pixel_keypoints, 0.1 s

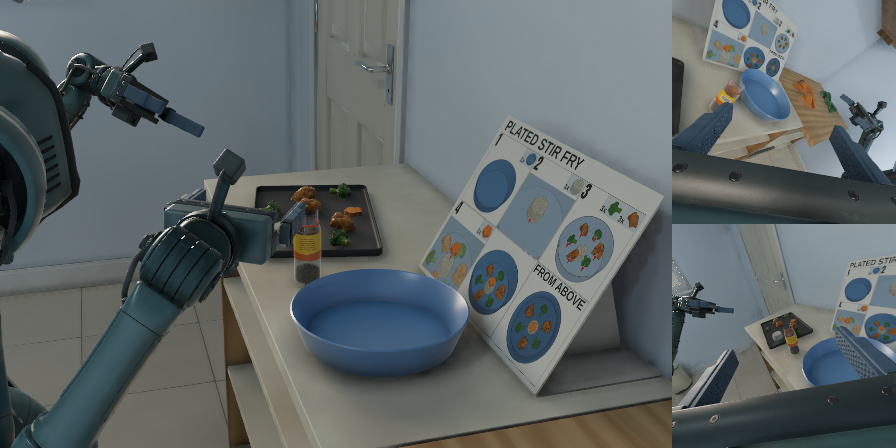R -102 -21 976, 20 -29 93, 98 13 -17, 110. L -259 -172 1367, 81 42 -41, -36 -21 -91, 110. Base. Camera 611, 1 -93 -37

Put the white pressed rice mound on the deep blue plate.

R377519500 L314294493345316492383360493 B500500500
